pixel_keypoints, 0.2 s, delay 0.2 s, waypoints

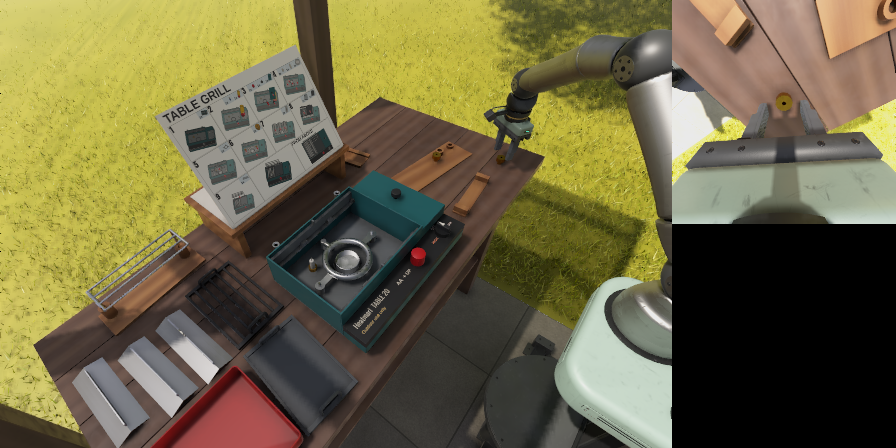R 527 -229 1125, 7 66 75, -32 -70 65, 46. Base. Camera 775, -7 -66 -75

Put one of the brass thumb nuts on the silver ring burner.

R675349515670407514657388514 B500500500
